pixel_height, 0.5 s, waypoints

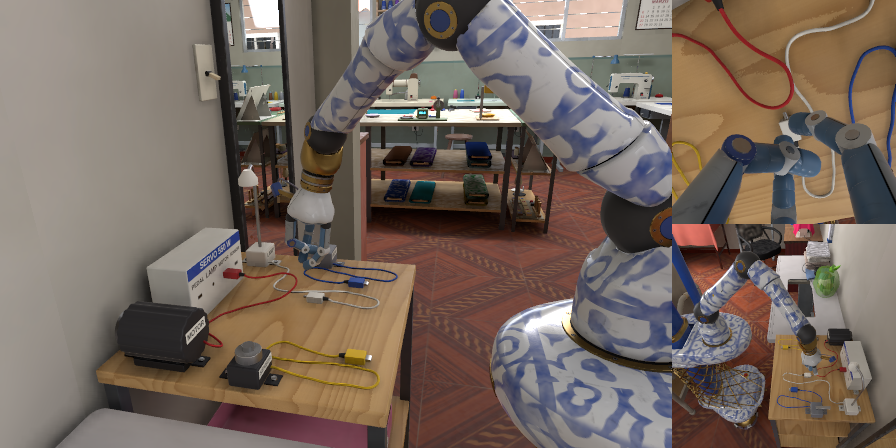R -76 364 827, -22 97 4, 89 18 43, 16, tips 0 22 119, 12 6 146, -12 6 147. Base. Camera 448, -1 33 94, 100 3 0

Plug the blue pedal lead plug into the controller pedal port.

R316255086506422480499t500500498i500499499m500500499 B500501500
